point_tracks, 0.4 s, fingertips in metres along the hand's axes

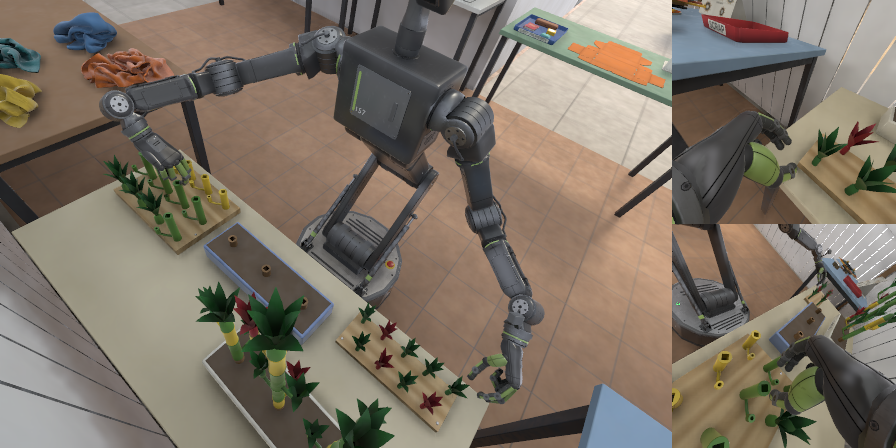R -463 -138 947, -13 61 78, 90 40 -16, 37, tips 15 21 124, 24 72 125, 6 73 125, -10 40 66, -21 39 60. L 353 400 811, -76 56 33, -33 -77 55, 27, tips 15 -25 124, 24 -68 125, 7 -68 125, -10 -40 66, -22 -39 60. Base. Camera 872, 13 -60 -79
0: (163.5, 142.0, 0.853)
1: (167.1, 171.5, 0.952)
2: (183.1, 178.9, 0.943)
3 thumb: (0.015, 0.021, 0.124)
4 index: (0.024, 0.072, 0.125)
5 middle: (0.006, 0.073, 0.125)
6 ring: (-0.010, 0.040, 0.066)
7 little: (-0.021, 0.039, 0.060)
10: (523.0, 363.8, 0.772)
11: (471.8, 374.4, 0.824)
12: (482.7, 394.2, 0.798)
13 thumb: (0.015, -0.025, 0.124)
14 index: (0.024, -0.068, 0.125)
15 middle: (0.007, -0.068, 0.125)
16 ring: (-0.010, -0.040, 0.066)
17 little: (-0.022, -0.039, 0.060)
base: (0.000, 0.000, 0.000)

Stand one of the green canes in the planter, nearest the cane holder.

0: (164.9, 150.4, 0.888)
1: (168.9, 178.4, 0.986)
2: (183.0, 185.0, 0.978)
3 thumb: (0.015, 0.026, 0.124)
4 index: (0.024, 0.068, 0.125)
5 middle: (0.006, 0.069, 0.125)
7 little: (-0.021, 0.039, 0.059)
10: (523.0, 363.9, 0.772)
11: (471.8, 374.5, 0.824)
12: (482.7, 394.3, 0.798)
13 thumb: (0.015, -0.025, 0.125)
16 ring: (-0.010, -0.040, 0.067)
17 little: (-0.021, -0.039, 0.060)
